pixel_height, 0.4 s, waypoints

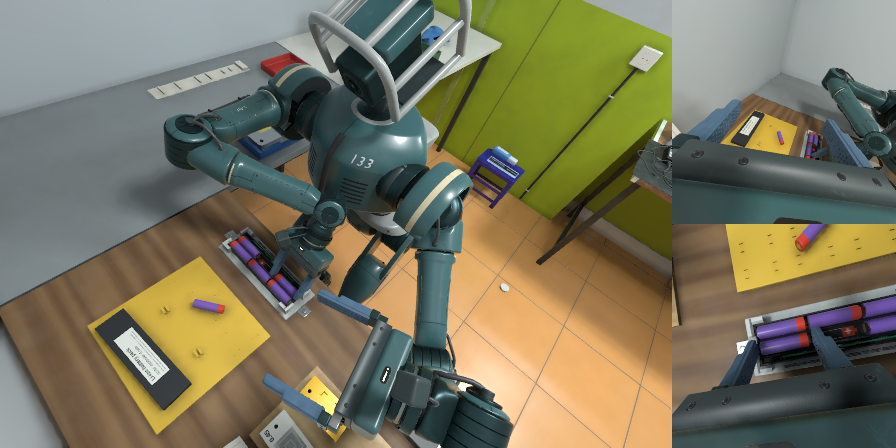R -2 683 351, -35 86 -36, -72 0 69, 71. L 24 409 136, -87 16 47, 47 -2 88, 110. Base. Camera 715, 13 78 61, 99 -16 0

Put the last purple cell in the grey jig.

R285276058503488504503 L302337306 B500500500
